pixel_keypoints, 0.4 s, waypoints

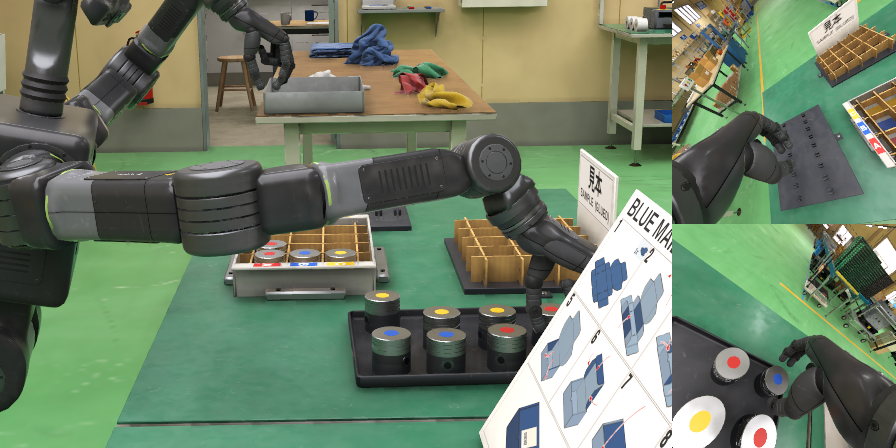R 281 117 1230, 4 97 25, 100 -2 -10, 58, tips 15 10 124, 24 83 125, 6 83 125, -10 40 66, -21 39 59. L -122 -258 1869, 1 97 25, -99 6 -16, 13, tips 15 -32 124, 23 -61 125, 6 -61 125, -10 -40 65, -21 -39 60. Base. Camera 486, -2 -97 -26

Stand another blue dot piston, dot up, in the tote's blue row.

R733509502700652502763651502t500500500i500500500m500500500r500500500l500500500 L430188500t500499500i500500500m500500500r500500501l500500499 B500500500
